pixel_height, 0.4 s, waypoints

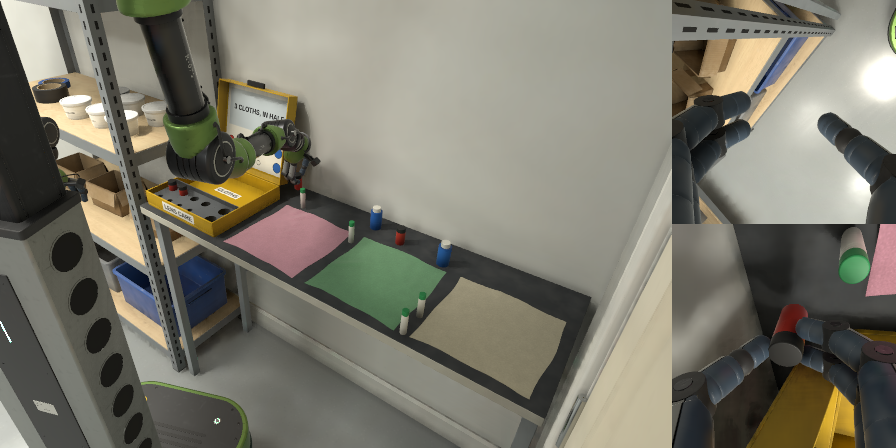R -105 637 1256, -2 93 37, -59 29 -75, 17, tips 0 -17 145, 12 17 147, -12 17 147. L -684 635 1040, 3 88 48, -6 48 -88, 50, tips 0 34 145, 12 -32 147, -12 -32 147. Base. Camera 718, 1 54 84, 100 -2 0

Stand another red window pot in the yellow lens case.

R293166122499500501486t500508497i500494498m500493498 L074207082500500500501t500500500i500500500m500500500 B500500500
